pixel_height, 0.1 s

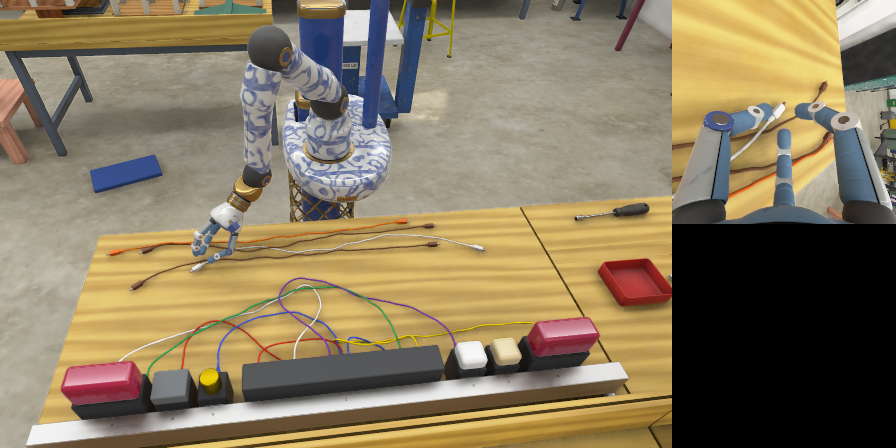R -325 913 776, -55 62 -56, -83 -34 44, 31, tips 0 -24 147, 20 11 146, -20 12 147. Base. Camera 962, 2 72 70, 100 -2 0

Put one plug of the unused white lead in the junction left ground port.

R192259047502497484501t500499500i501500500m500500500 B500500500
